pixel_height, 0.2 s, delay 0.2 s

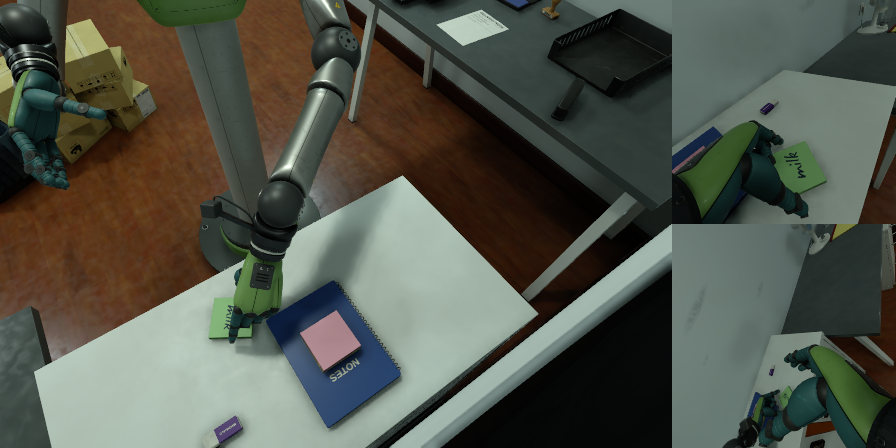R -379 425 419, 84 21 -50, -54 40 -74, 96, tips 15 -12 123, 21 106 124, 4 106 125, -13 107 122, -28 104 102. L -173 680 269, -40 92 -1, -2 0 100, 63, tips 15 8 124, 15 -96 126, 6 -43 75, -10 -40 66, -21 -39 60. Camera 714, 1 83 56, 100 -1 0

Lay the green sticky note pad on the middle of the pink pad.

R073145289 L233313012500500500499t500500500i500496498m500500500r500500500l500500500
